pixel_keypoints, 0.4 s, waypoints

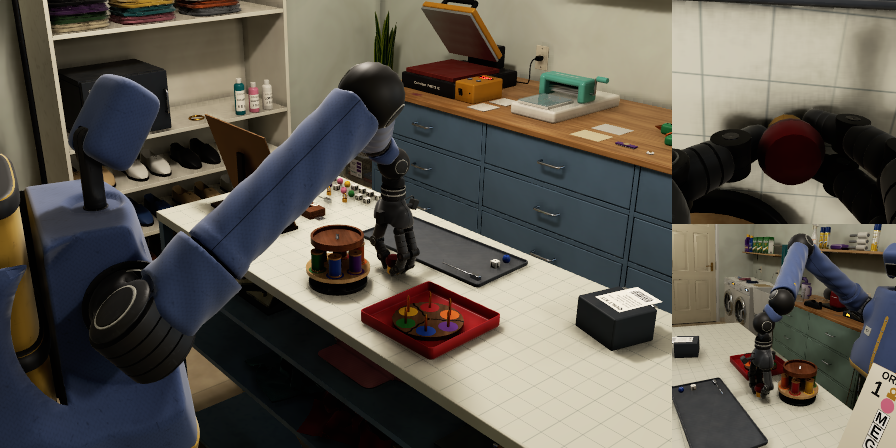R 140 100 2030, 2 93 38, 63 28 -72, 19, tips 0 -21 175, 15 22 177, -15 19 176. Camera 899, -2 -92 -38

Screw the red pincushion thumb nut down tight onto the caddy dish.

R556445484552512482558516487t500522491i500480492m500483495
